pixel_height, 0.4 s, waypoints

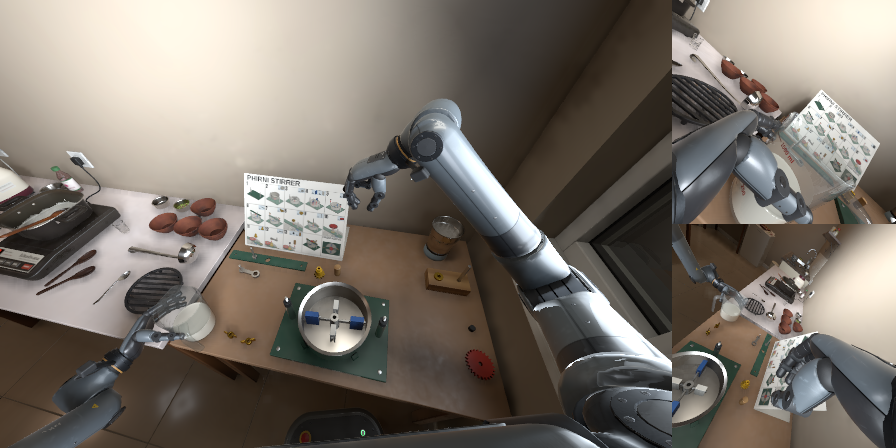R 64 349 404, 0 100 0, -93 0 36, 19, tips 17 29 124, 25 65 125, 6 65 125, -13 40 67. L -454 653 261, 88 18 45, 45 1 -89, 96, tips 17 17 120, 30 -111 121, 6 -107 124, -18 -102 122. Base. Head -4 46. Camera 753, 0 72 69, 100 0 0

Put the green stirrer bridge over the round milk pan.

R362203404500500500501t500500499i500500500m500500500r500500500 L180316093500500500499t501482503i499523506m500521501r500507501 B500500500
